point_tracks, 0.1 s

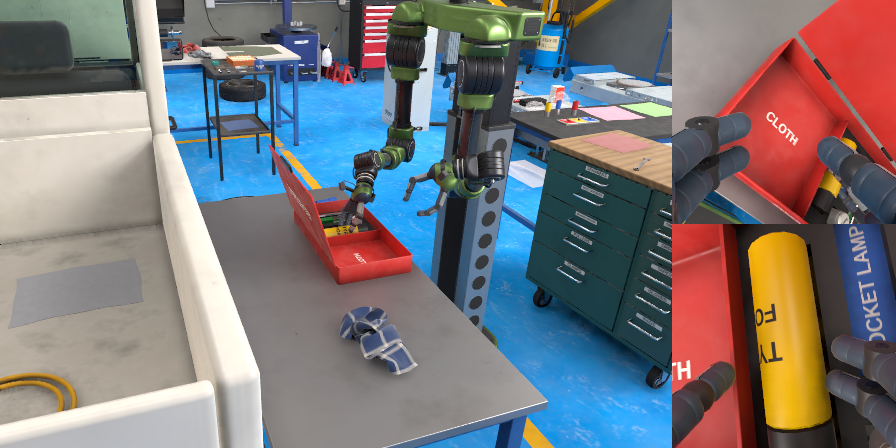R 40 7 1894, -39 92 4, -30 -17 94, 58, tips 0 -40 145, 12 38 147, -12 33 145. L 226 -56 1636, -70 69 19, -66 -72 22, 41, tips 0 30 145, 12 -29 147, -12 -29 146. Base. Camera 1703, 2 -90 -44
0: (361.3, 191.7, 1.889)
1: (350.8, 227.0, 1.857)
2: (343.4, 223.0, 1.930)
3: (0.000, -0.040, 0.145)
4: (0.012, 0.038, 0.147)
5: (-0.012, 0.033, 0.145)
10: (444.7, 173.9, 1.613)
11: (406.6, 195.9, 1.642)
12: (421.3, 211.2, 1.629)
13: (0.000, 0.030, 0.145)
14: (0.012, -0.029, 0.147)
15: (-0.012, -0.029, 0.146)
base: (0.000, 0.000, 0.000)

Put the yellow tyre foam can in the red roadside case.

0: (361.2, 191.9, 1.891)
1: (351.2, 227.5, 1.855)
2: (343.0, 223.0, 1.936)
5: (-0.012, 0.049, 0.146)
10: (444.5, 173.8, 1.613)
11: (406.5, 195.8, 1.643)
12: (421.2, 211.1, 1.629)
14: (0.012, -0.028, 0.146)
